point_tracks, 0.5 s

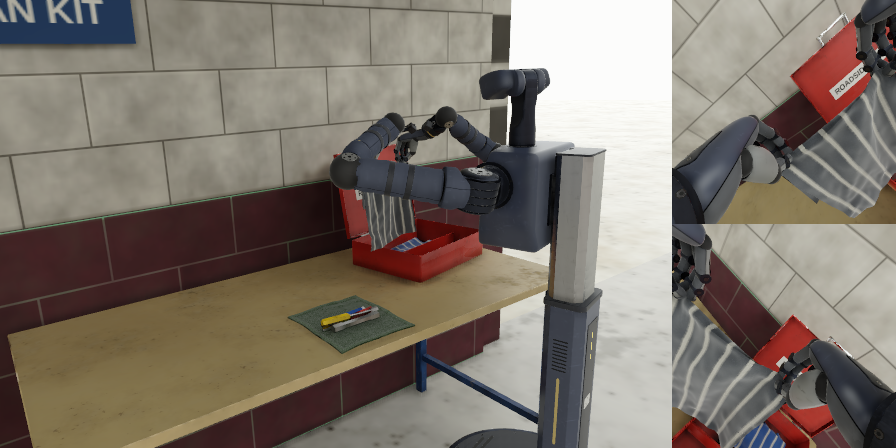R 237 -222 1935, -21 89 40, -82 -38 42, 0, tips 17 44 122, 20 59 126, 5 56 125, -13 51 121, -28 53 109. L 98 -178 1791, -13 87 48, 56 46 -68, 0, tips 16 -48 121, 21 -59 125, 4 -55 123, -13 -53 122, -28 -55 109. Base. Camera 697, -4 -97 -25
0: (410.3, 128.5, 1.887)
1: (403.9, 161.8, 1.931)
2: (399.0, 159.9, 1.939)
3: (0.017, 0.044, 0.122)
4: (0.020, 0.059, 0.126)
5: (0.005, 0.056, 0.125)
6: (-0.013, 0.051, 0.121)
7: (-0.028, 0.053, 0.109)
10: (370.3, 134.8, 1.733)
11: (366.4, 170.4, 1.784)
12: (362.8, 168.0, 1.798)
13: (0.016, -0.048, 0.121)
14: (0.021, -0.059, 0.125)
15: (0.004, -0.055, 0.123)
16: (-0.013, -0.053, 0.122)
17: (-0.028, -0.055, 0.109)
base: (0.000, 0.000, 0.000)

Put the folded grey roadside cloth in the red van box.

0: (413.9, 123.8, 1.950)
1: (407.6, 156.1, 1.994)
2: (402.9, 154.3, 2.003)
3: (0.019, 0.067, 0.110)
4: (0.020, 0.041, 0.118)
5: (0.004, 0.049, 0.122)
6: (-0.013, 0.051, 0.122)
10: (374.7, 129.2, 1.798)
11: (370.8, 163.6, 1.850)
12: (367.3, 161.2, 1.864)
13: (0.018, -0.067, 0.110)
14: (0.020, -0.042, 0.119)
15: (0.004, -0.051, 0.121)
